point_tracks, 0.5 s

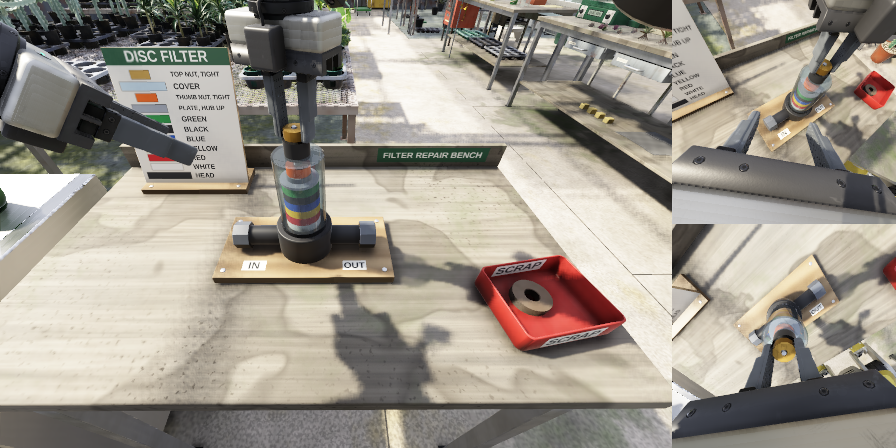R -54 -124 359, 0 73 69, 90 30 -31, 29. L -188 -93 310, 49 17 85, 71 49 -51, 65. Base. Head 0 43. Camera 392, 0 -73 -69
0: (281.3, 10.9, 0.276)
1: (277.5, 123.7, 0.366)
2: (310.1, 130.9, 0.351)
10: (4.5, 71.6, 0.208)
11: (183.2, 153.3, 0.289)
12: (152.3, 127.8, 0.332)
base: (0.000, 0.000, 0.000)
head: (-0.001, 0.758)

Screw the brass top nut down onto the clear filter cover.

0: (281.3, 11.0, 0.276)
1: (294.4, 121.0, 0.373)
2: (292.3, 134.7, 0.343)
10: (4.4, 71.3, 0.208)
11: (183.4, 153.2, 0.288)
12: (152.4, 127.6, 0.332)
